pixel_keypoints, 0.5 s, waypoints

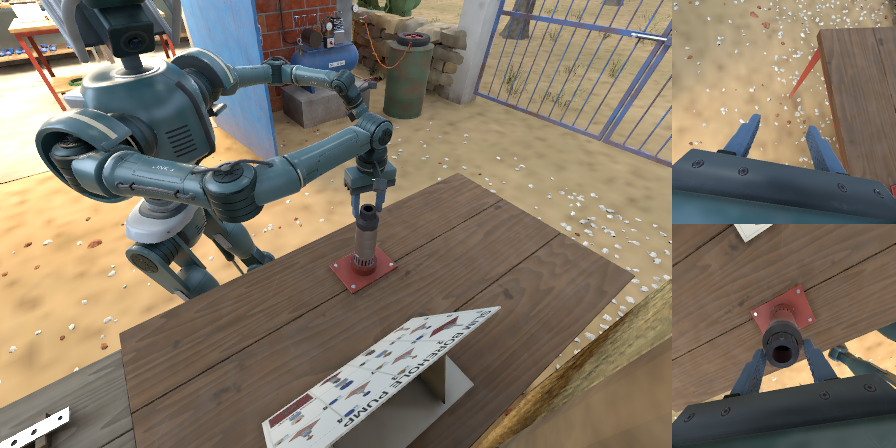R 78 -37 763, 1 73 68, -94 24 -25, 52. L 129 -353 1143, 50 55 67, 23 66 -71, 64. Base. Camera 725, -1 -73 -69

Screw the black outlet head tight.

R533417497531465519529492474 L519320500 B500500500
